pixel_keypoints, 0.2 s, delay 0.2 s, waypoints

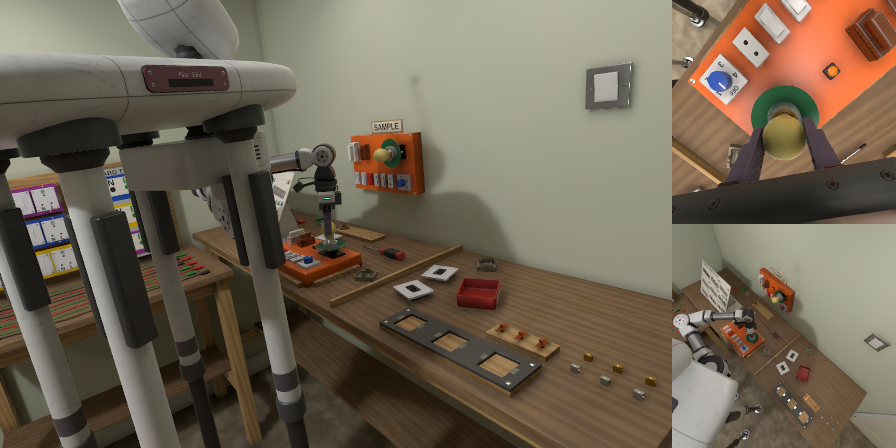R -24 16 1247, 5 97 26, -6 -25 97, 43. Base. Camera 465, -13 -96 -26

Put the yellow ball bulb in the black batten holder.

R487450498484510514499503489 B500500500
